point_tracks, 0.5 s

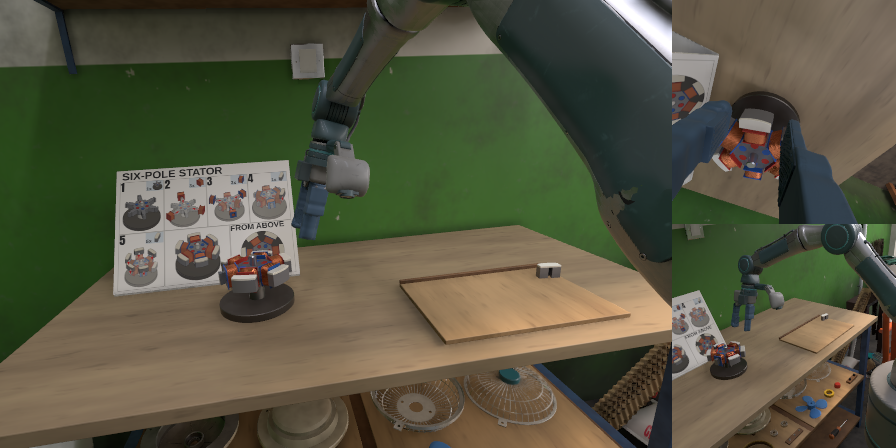R -57 17 700, -23 96 18, 33 25 -91, 50. Base. Camera 344, -5 -96 -27
0: (319.4, 172.0, 0.679)
1: (301.7, 226.9, 0.732)
2: (311.0, 236.5, 0.668)
base: (0.000, 0.000, 0.000)

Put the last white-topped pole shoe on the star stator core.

0: (358.6, 172.1, 0.663)
1: (347.9, 225.2, 0.736)
2: (349.4, 237.9, 0.670)
